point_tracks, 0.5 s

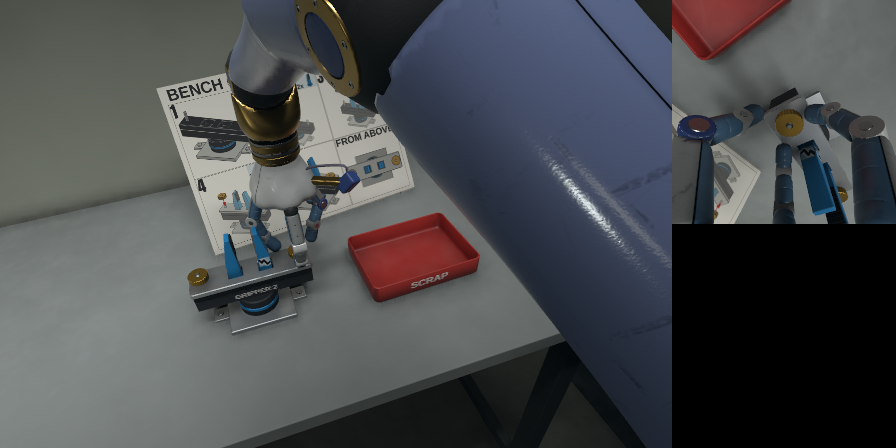R -60 31 607, 9 78 62, -68 50 -54, 45, tips 0 -31 147, 27 15 146, -26 15 146. Camera 492, -8 -78 -62
0: (280.1, 174.2, 0.533)
1: (309.9, 232.6, 0.625)
2: (277.2, 256.0, 0.590)
3: (0.000, -0.031, 0.147)
4: (0.027, 0.015, 0.146)
5: (-0.026, 0.015, 0.146)

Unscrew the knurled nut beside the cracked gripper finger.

0: (285.5, 167.8, 0.545)
1: (313.9, 225.9, 0.637)
2: (282.1, 248.6, 0.602)
4: (0.027, 0.016, 0.146)
